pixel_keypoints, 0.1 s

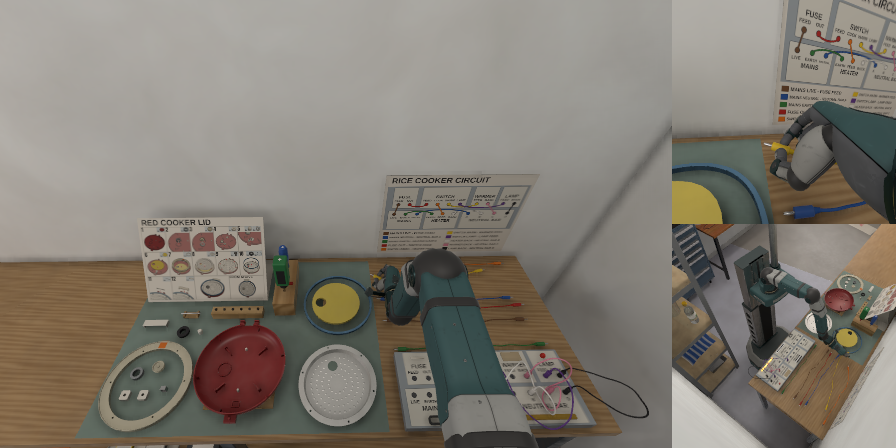R 146 190 1106, -40 18 90, 52 -76 38, 1, tips 18 35 107, 19 55 109, 7 45 62. Base. Camera 940, 0 -75 -66

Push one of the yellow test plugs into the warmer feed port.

R558575474539577482541572478t502519488i504481486m500500501 B500500500
